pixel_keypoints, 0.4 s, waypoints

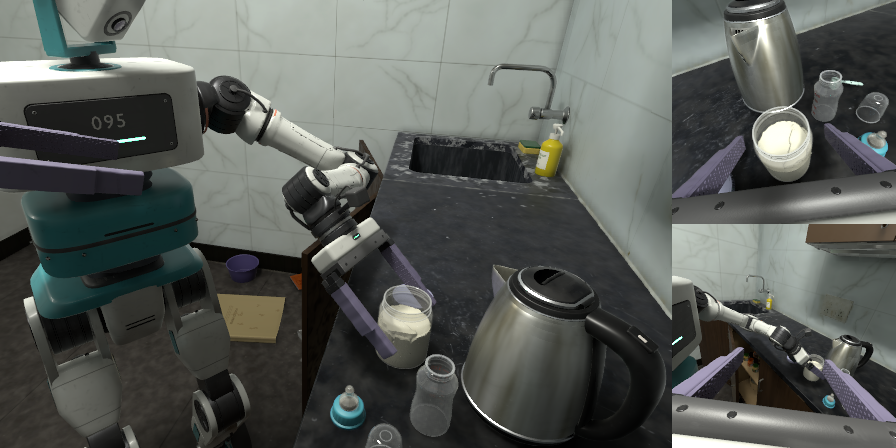R -252 -69 482, 78 4 63, 57 38 -73, 128. L 110 151 642, 61 79 -9, -57 35 -74, 128. Camera 482, 3 -89 -45

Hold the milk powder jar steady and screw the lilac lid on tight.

R161392520282392513304448510 L519498456547634463579566488
